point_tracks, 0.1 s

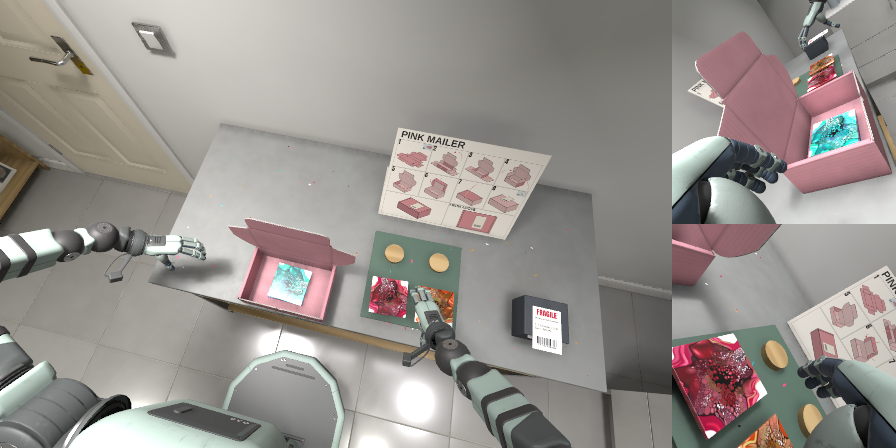R 213 244 866, -1 36 93, -9 -93 36, 81, tips 13 -28 93, 18 106 93, 4 107 94, -11 107 91. L -399 101 884, 24 54 80, -94 35 5, 78, tips 12 6 105, 17 -84 105, 4 -85 106, -11 -85 102. Base. Camera 1819, 0 -39 -92
0: (428.8, 311.0, 0.754)
1: (419.8, 336.3, 0.848)
2: (412.9, 296.7, 0.884)
3: (0.013, -0.028, 0.093)
4: (0.018, 0.106, 0.093)
5: (0.004, 0.107, 0.094)
6: (-0.011, 0.107, 0.091)
10: (155.1, 237.9, 0.787)
11: (169.0, 267.0, 0.886)
12: (202.5, 254.4, 0.881)
13: (0.012, 0.006, 0.105)
14: (0.017, -0.084, 0.105)
15: (0.004, -0.085, 0.106)
16: (-0.011, -0.085, 0.102)
base: (0.000, 0.000, 0.000)

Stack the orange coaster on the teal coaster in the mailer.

0: (442.1, 312.1, 0.768)
1: (428.9, 336.9, 0.862)
2: (427.6, 297.8, 0.898)
3: (0.012, -0.029, 0.092)
10: (155.1, 237.8, 0.788)
11: (169.0, 266.9, 0.886)
12: (202.5, 254.3, 0.882)
13: (0.013, 0.005, 0.105)
15: (0.004, -0.085, 0.105)
